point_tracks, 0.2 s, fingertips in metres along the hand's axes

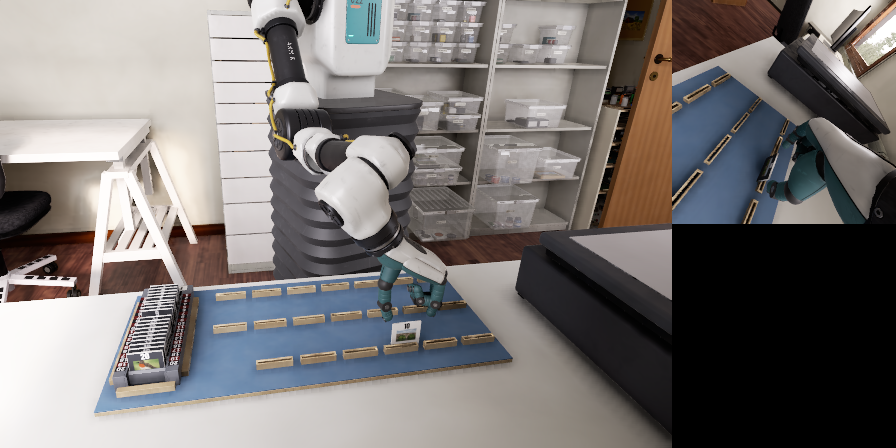R 112 131 673, -2 92 39, 98 -6 20, 35, tips 15 12 125, 15 81 126, 6 43 74, -10 41 66, -21 39 59. Base. Camera 460, 2 -92 -39
0: (416.8, 237.4, 0.626)
1: (391.7, 311.1, 0.667)
2: (426.3, 307.7, 0.678)
3 thumb: (0.015, 0.012, 0.125)
4 index: (0.015, 0.081, 0.126)
5 middle: (0.006, 0.043, 0.074)
6 ring: (-0.010, 0.041, 0.066)
7 little: (-0.021, 0.039, 0.059)
base: (0.000, 0.000, 0.000)

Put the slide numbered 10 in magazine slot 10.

0: (414.7, 248.2, 0.634)
1: (390.0, 320.4, 0.675)
2: (424.2, 316.8, 0.686)
3 thumb: (0.015, 0.011, 0.125)
5 middle: (0.006, 0.043, 0.073)
6 ring: (-0.010, 0.040, 0.065)
